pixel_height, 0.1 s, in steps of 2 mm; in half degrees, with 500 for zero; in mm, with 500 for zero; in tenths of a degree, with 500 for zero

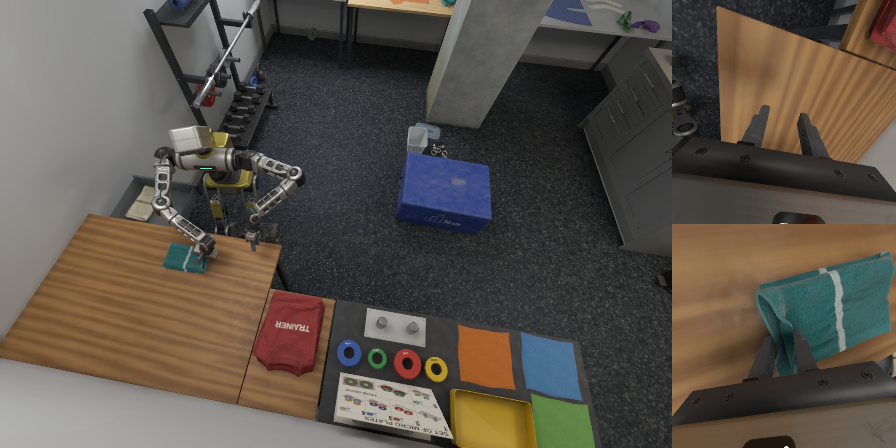R -682 1500 604, -38 92 -3, -91 -37 16, 26. L -397 1420 648, -9 93 -36, -14 -37 -92, 40. Base. Camera 2361, 2 87 49, 100 -2 0

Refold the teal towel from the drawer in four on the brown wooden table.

R206258430498500492500 L254245470 B500500500
